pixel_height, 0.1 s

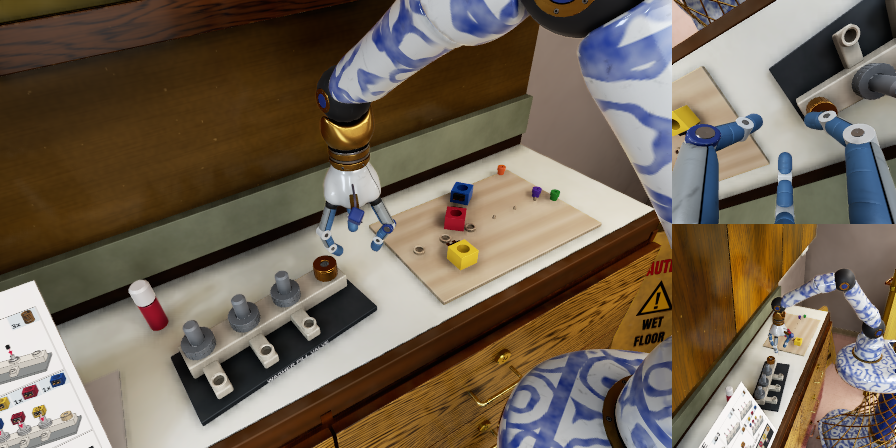R -10 452 531, -1 100 1, -89 -1 46, 56, tips 0 -36 146, 32 16 147, -30 19 147. Base. Camera 562, -6 62 78, 100 9 0

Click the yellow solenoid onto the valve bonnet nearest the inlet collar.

R382233109500459499504t500499500i501501500m499500500 B500500500
